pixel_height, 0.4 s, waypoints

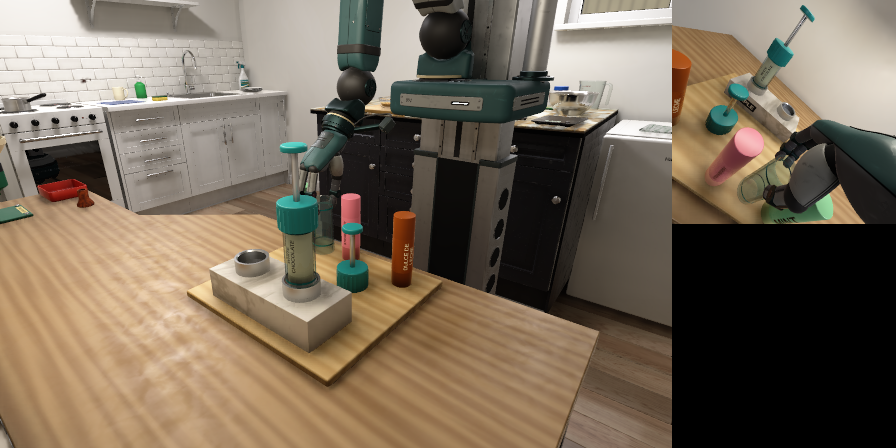R -30 255 715, 0 100 0, -70 0 -71, 35, tips 15 22 124, 24 71 125, 6 73 125. Base. Camera 365, -1 38 92, 100 2 0

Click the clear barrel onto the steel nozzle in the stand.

R321190139500500500484t503532490i498484496m499484494 B500500500
